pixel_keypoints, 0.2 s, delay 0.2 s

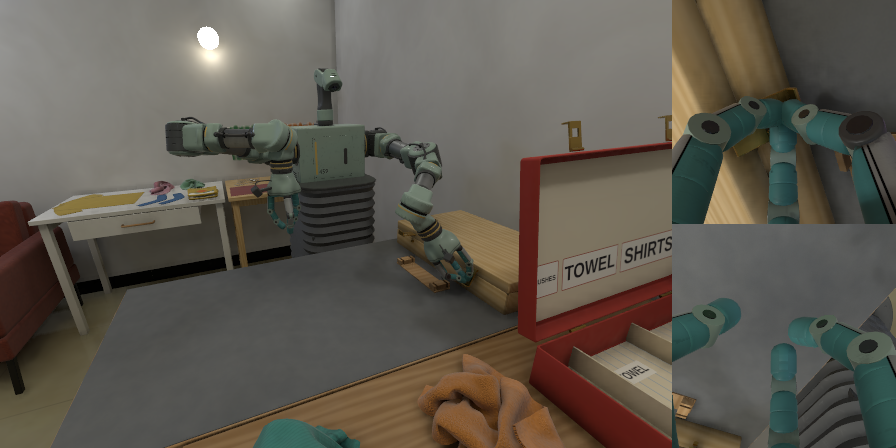R -140 1 877, 3 94 34, -35 -31 88, 26, tips 0 -39 147, 11 6 147, -11 6 147. L 342 143 824, 61 77 18, -72 64 -27, 0, tips 0 5 145, 5 -4 146, -5 -4 146. Base. Camera 484, -3 -94 -34

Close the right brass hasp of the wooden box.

R446437500452502504449496496t500500500i500500500m501500500 L604531508t500495496i491505494m508504495 B500500500
